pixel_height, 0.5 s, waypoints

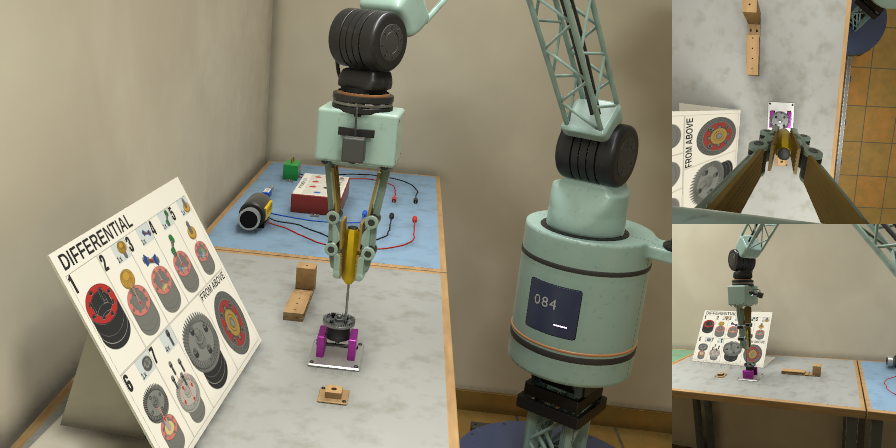R 52 418 1248, 0 100 0, 98 0 -19, 21. Base. Camera 584, 2 28 96, 100 -7 0

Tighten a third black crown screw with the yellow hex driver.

R349259170499504500479 B500500500
